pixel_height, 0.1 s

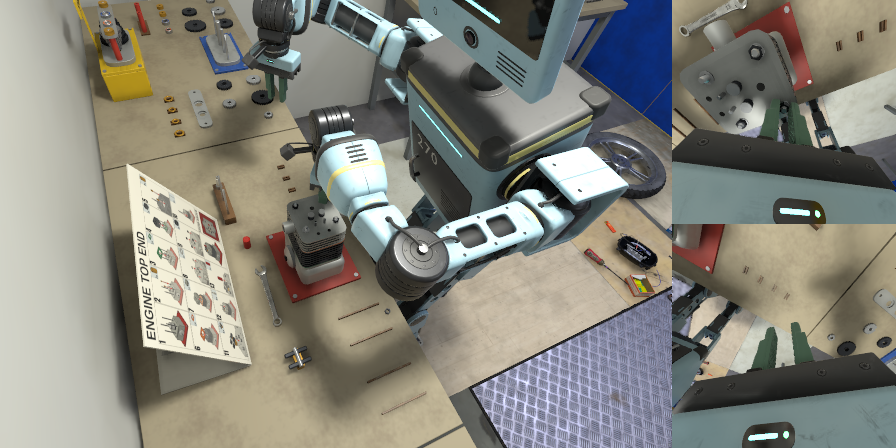R -97 638 863, 1 100 0, -93 1 37, 21. L 32 712 601, 0 100 1, 22 -1 98, 13. Base. Camera 920, 7 81 59, 100 -8 0

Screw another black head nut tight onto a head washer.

R276094282 L323194209500513500487 B500500500
